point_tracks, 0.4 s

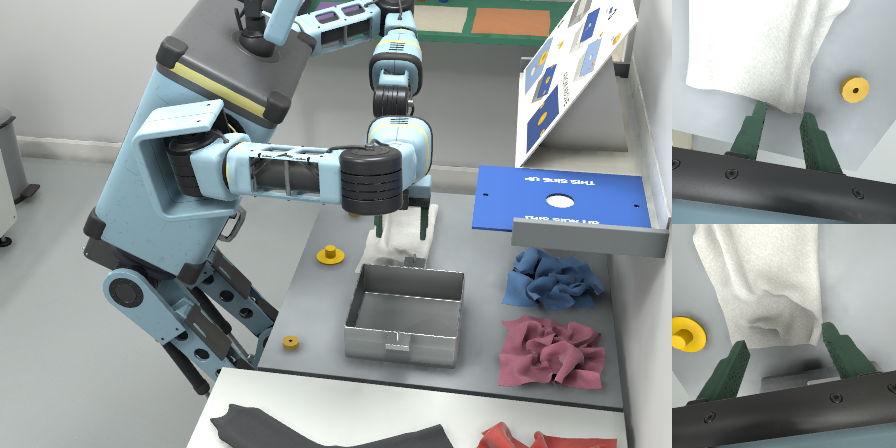R 129 15 1766, 3 84 53, 99 6 -14, 76. L 118 -79 1970, 1 84 54, -99 -5 10, 36. Base. Camera 1041, -2 -84 -53
0: (400.9, 177.9, 1.702)
1: (376.1, 229.2, 1.773)
2: (424.3, 232.0, 1.759)
10: (389.4, 138.8, 1.906)
11: (375.7, 186.7, 1.973)
12: (401.1, 187.8, 1.967)
base: (0.000, 0.000, 0.000)

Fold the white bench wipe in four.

0: (404.6, 177.9, 1.703)
1: (382.2, 228.0, 1.777)
2: (424.1, 234.7, 1.753)
10: (384.3, 139.3, 1.886)
11: (371.6, 188.8, 1.949)
12: (395.3, 187.8, 1.951)
